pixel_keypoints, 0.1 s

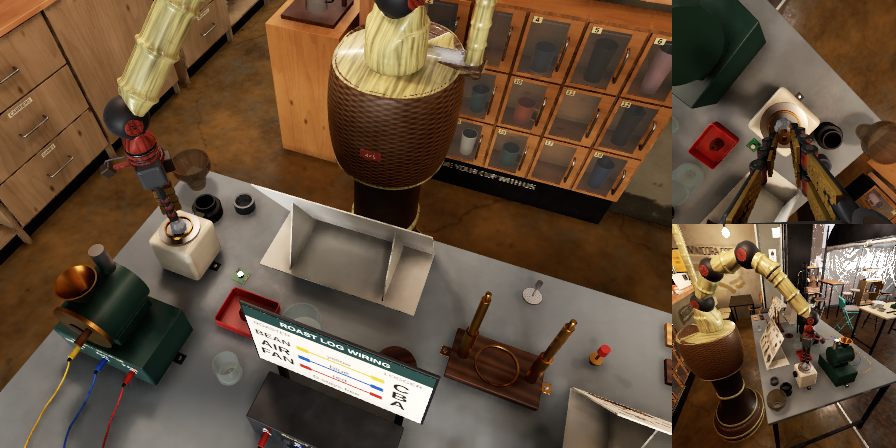R -387 -33 1141, 3 61 79, -37 -72 58, 19. Camera 1062, -2 -62 -78

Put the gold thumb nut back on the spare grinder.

R320427504338487506335472502
